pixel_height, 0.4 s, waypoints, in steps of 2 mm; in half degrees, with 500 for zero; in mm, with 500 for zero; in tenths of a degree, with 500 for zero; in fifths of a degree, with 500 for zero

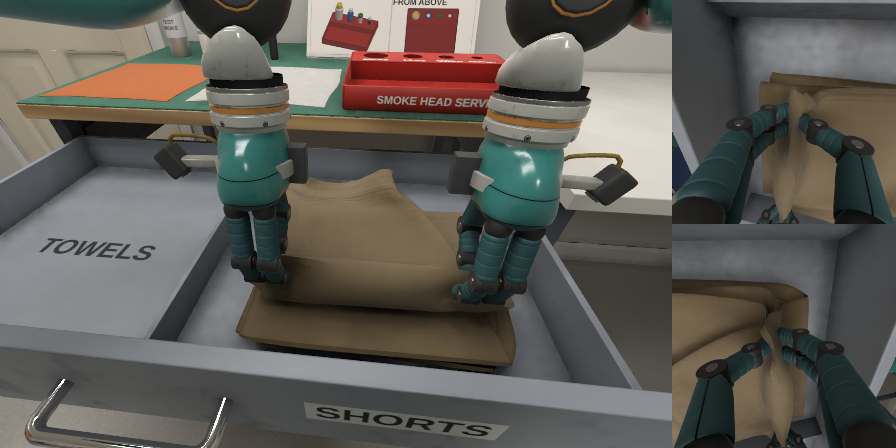R 134 239 186, -3 99 -16, -10 -17 -98, 3, tips 0 -20 144, 12 -1 145, -12 1 144. L -67 239 208, -1 99 -17, 9 17 98, 3, tips 0 21 143, 12 2 146, -12 1 145. Base. Head 6 40. Camera 1040, 0 64 76, 100 0 0

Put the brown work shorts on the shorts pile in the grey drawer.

R472307394499500501497t500522490i500483490m500485492 L269288394498500500497t500479491i500518489m500517490 B500500500
